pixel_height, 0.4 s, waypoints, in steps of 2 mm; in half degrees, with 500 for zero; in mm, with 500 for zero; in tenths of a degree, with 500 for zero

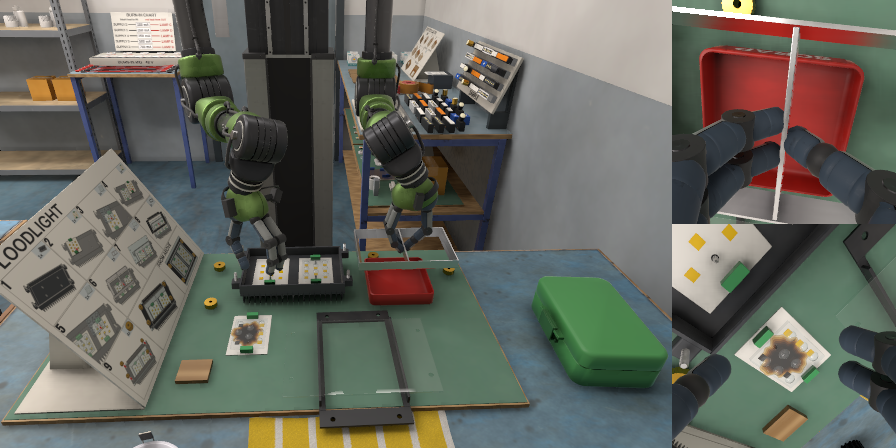R -140 470 664, 18 94 -29, 79 -31 -53, 63, tips 0 -41 145, 12 40 146, -12 40 146. L 147 485 762, -10 100 0, 99 10 5, 0, tips 0 8 145, 12 -7 146, -12 -7 146. Base. Camera 1347, 1 50 87, 100 -1 0

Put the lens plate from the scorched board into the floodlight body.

R253273435513605476499t500500500i500500500m500500500 L403243431500500499501t500488495i500513494m500511495 B500500500
